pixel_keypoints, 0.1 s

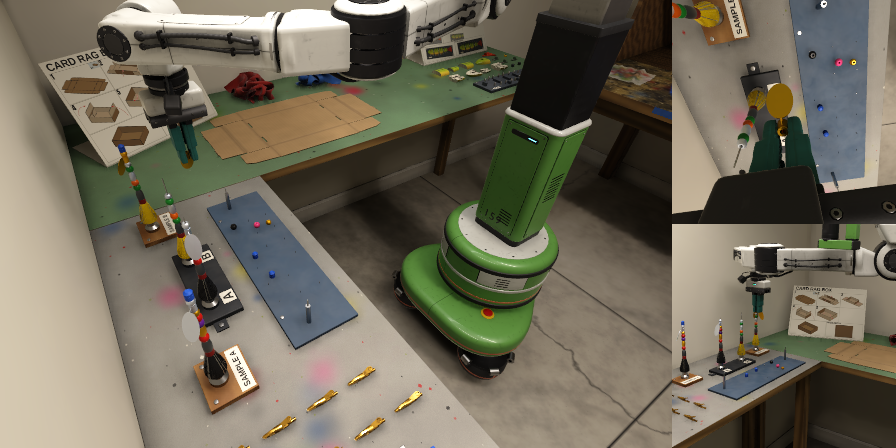R -279 -133 743, -1 76 65, 84 -35 41, 9. Base. Camera 1447, 0 -76 -65

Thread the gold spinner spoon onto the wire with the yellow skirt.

R316300437329401445341395441 B500500500
